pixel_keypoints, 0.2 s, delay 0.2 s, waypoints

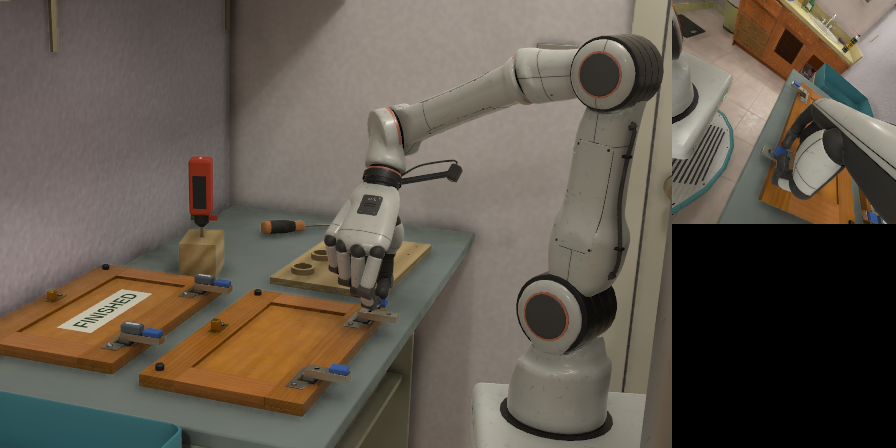R 65 132 1566, 0 94 34, -38 31 -87, 3, tips 24 48 155, 26 82 157, 9 63 91, -14 59 82, -31 59 74. Camera 1391, 3 -96 -26

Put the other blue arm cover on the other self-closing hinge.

R548519498548618497544624500t500505498i500496498m500500501r500500500l501500500
